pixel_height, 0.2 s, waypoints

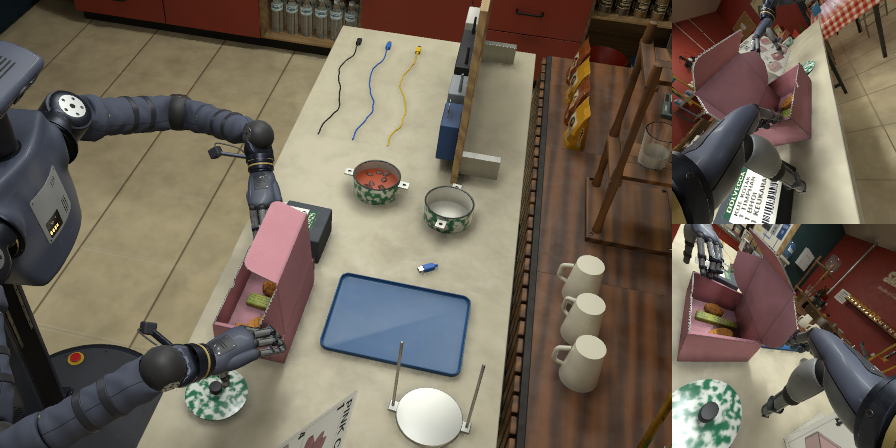R -130 1143 825, 29 93 24, 71 -38 60, 96, tips 15 -12 123, 20 105 124, 4 106 125, -13 107 122, -28 104 102. L -144 1202 1225, 5 96 -27, -12 28 95, 96, tips 15 12 123, 21 -107 124, 4 -110 124, -13 -107 122, -28 -103 103. Base. Camera 1280, 2 69 72, 100 -3 0

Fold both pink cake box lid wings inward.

R233345131498495502500t500500500i502501500m500500500r500500500 L259233068504500501493t500500500i500501501m499512503r500500500l500498500 B500500500
